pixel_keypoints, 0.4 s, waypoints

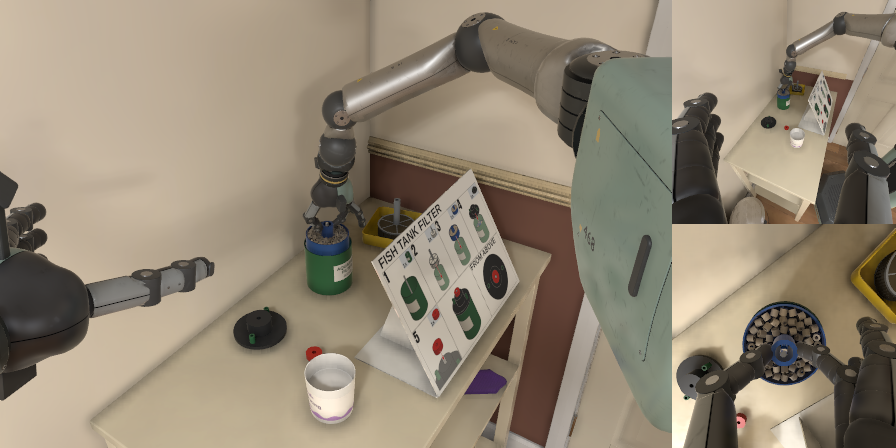R -20 0 1340, -10 66 75, 91 -25 34, 20, tips 0 -19 144, 23 79 145, 0 18 146, -23 78 145. L -186 26 484, 21 -27 94, 97 16 -17, 126, tips 0 76 145, 23 -74 147, 0 -74 147, -23 -74 147. Base. Camera 1713, -3 -84 -54

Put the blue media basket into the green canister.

R496457510487513511496508507t500520491i500500500m500471486r500501500 L168636500357568500197523500 B500500500
